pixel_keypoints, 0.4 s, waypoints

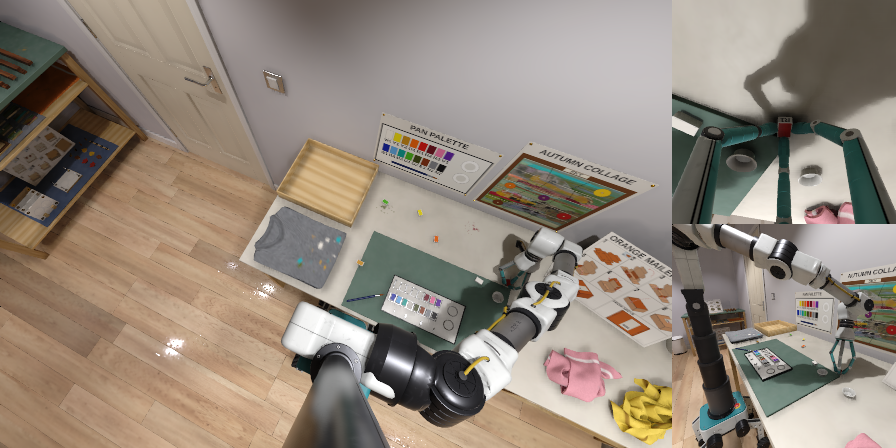R 726 251 1209, 2 66 75, 89 34 -32, 15, tips 0 -15 199, 13 9 199, -9 5 198. Base. Camera 2039, -1 -36 -93

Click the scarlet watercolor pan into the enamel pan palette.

R683557506667579504672582508t500504499i496493498m502499499 B500500500
